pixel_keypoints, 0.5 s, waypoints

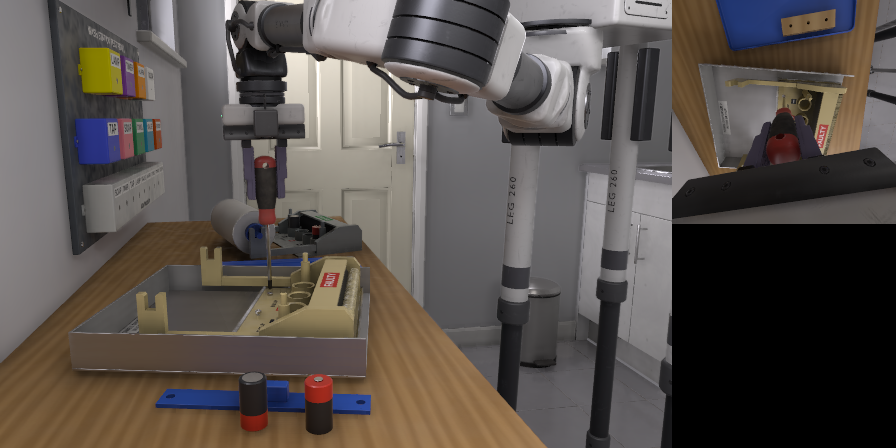R -101 -49 795, 2 98 19, 97 -6 22, 31. Base. Camera 278, -1 -98 -19

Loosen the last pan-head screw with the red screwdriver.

R426323502422447529436452475 B500500500
